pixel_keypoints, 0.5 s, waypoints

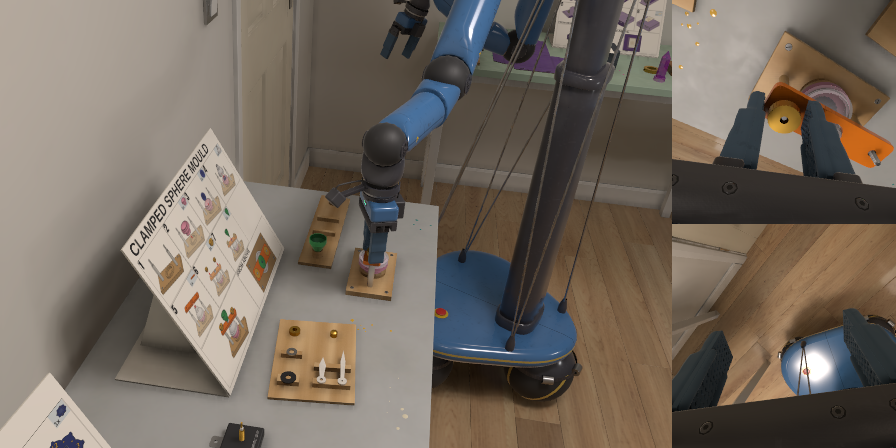R 182 -516 2030, -36 76 54, 68 -18 71, 94. L 71 50 1277, -6 84 54, -19 -54 82, 33. Base. Camera 1623, 6 -84 -54

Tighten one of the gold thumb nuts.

R576190500 L542457500530529494543546506 B500500500
